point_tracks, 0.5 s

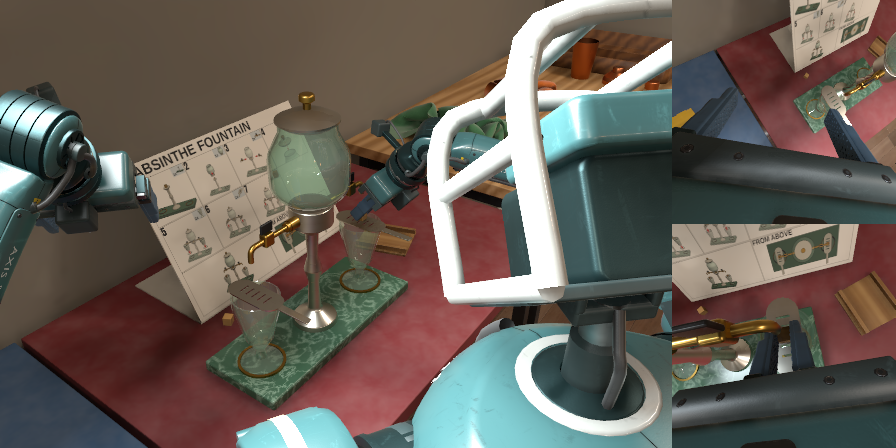R 46 -25 1093, -50 48 73, 61 -40 68, 15. L -269 -8 711, -9 32 94, 99 -11 13, 102. Base. Camera 709, -1 -86 -51
0: (400.0, 172.7, 1.006)
1: (355.4, 212.9, 1.081)
2: (366.8, 205.3, 1.105)
10: (67.6, 175.2, 0.597)
11: (155.1, 210.1, 0.719)
12: (45.9, 221.5, 0.703)
base: (0.000, 0.000, 0.000)

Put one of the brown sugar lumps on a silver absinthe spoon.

0: (399.2, 175.5, 1.008)
1: (350.9, 218.0, 1.076)
2: (369.9, 205.2, 1.115)
10: (67.4, 175.1, 0.598)
11: (154.9, 210.0, 0.719)
12: (45.8, 221.4, 0.703)
